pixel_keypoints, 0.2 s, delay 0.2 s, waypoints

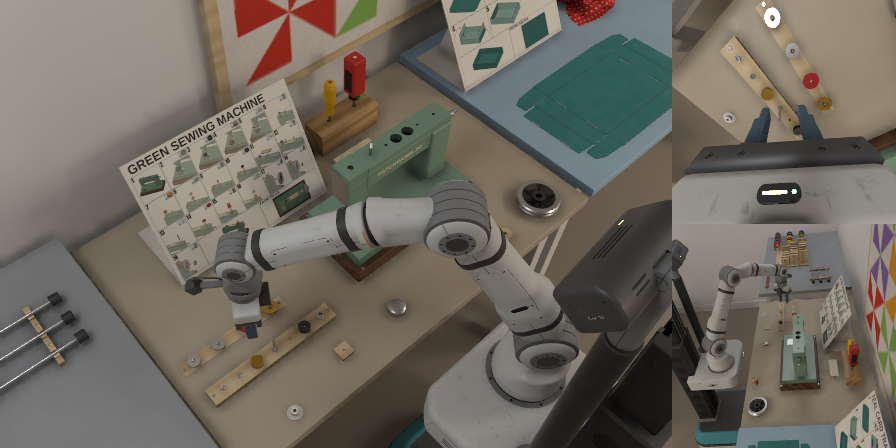R -166 191 1339, 1 60 80, -17 -78 60, 39. Base. Camera 2079, 0 -61 -79

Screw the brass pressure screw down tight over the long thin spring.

R391648503402713504395673502 B500500500
